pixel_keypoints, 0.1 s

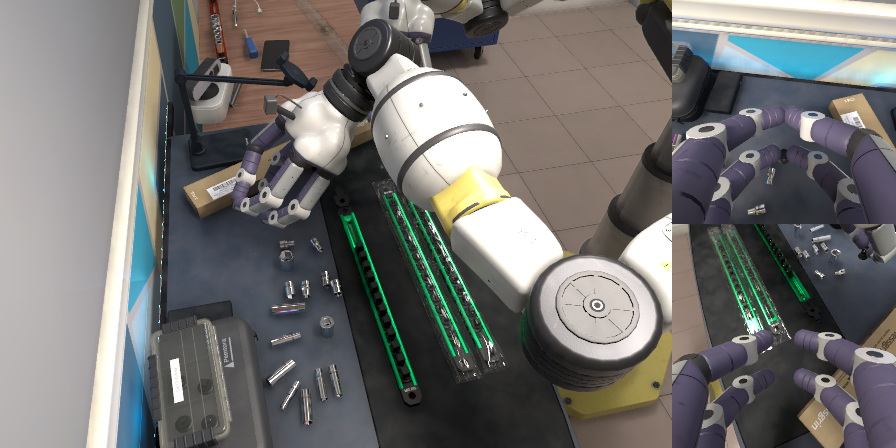R 105 -224 1070, -10 99 14, -99 -11 13, 26, tips 29 -26 235, 29 26 235, -29 26 235, -29 -26 235. L -144 -37 925, -65 64 41, -30 -71 63, 0, tips 29 11 232, 29 -10 232, -29 -16 235, -29 17 234. Camera 784, -2 -66 -75

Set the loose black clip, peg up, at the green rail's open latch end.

R556247500563338500537335500t500500500i500500500m500500500r500500500 L488391517446451523447462523t500484492i500524488m500529486r500471486
